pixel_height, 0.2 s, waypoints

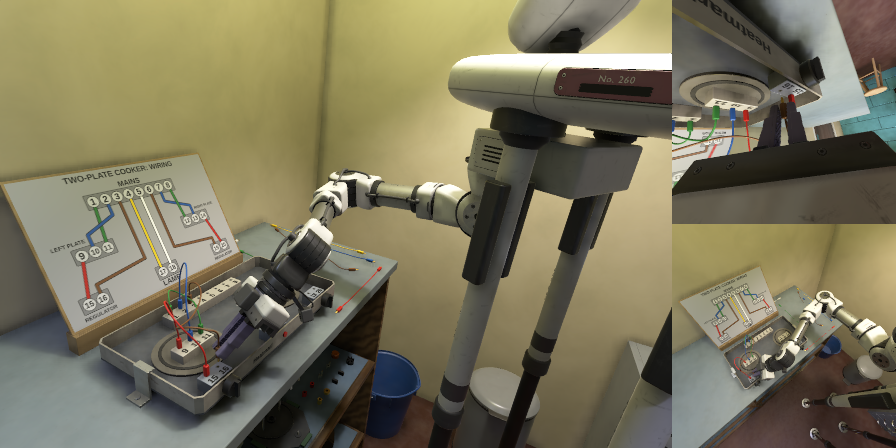R -157 452 548, -60 71 -37, 53 0 -85, 10. Base. Camera 539, 3 35 94, 100 -9 0

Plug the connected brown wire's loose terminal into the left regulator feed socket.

R222348084500500500490 B500500500
